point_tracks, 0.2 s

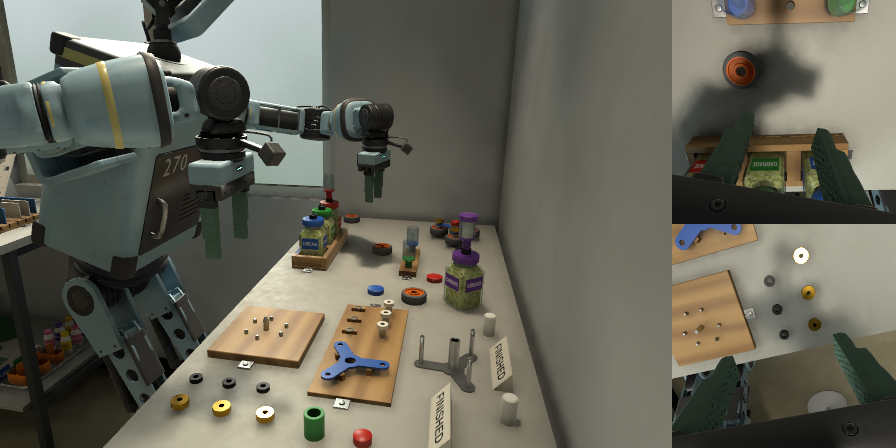R -158 23 728, 0 96 29, -24 28 -93, 80. L 102 -77 1343, -1 96 28, -46 25 -85, 50. Base. Camera 494, 0 -96 -28
0: (221.7, 157.0, 0.693)
1: (241.0, 228.5, 0.775)
2: (210.9, 250.0, 0.682)
10: (374.0, 150.2, 1.309)
11: (367.4, 197.3, 1.314)
12: (377.6, 192.1, 1.373)
base: (0.000, 0.000, 0.000)

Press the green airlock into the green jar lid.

0: (221.5, 157.2, 0.693)
1: (240.8, 228.6, 0.775)
2: (210.7, 250.2, 0.682)
10: (387.6, 162.5, 1.277)
11: (381.8, 210.8, 1.279)
12: (390.2, 204.9, 1.340)
